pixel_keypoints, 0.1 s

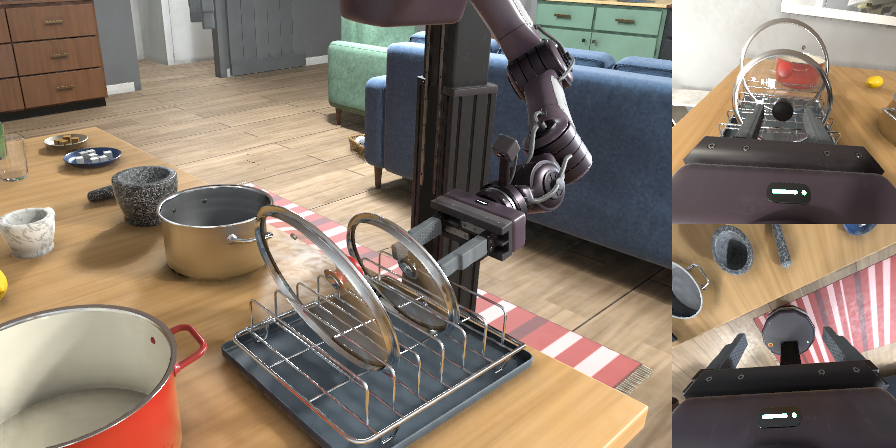R -246 -376 1149, 1 91 41, -37 -37 85, 110. L 102 38 732, -76 41 -50, -63 -31 71, 56. Base. Camera 439, 0 -92 -40

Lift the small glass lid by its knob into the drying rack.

R359112500 L652485499 B500500500
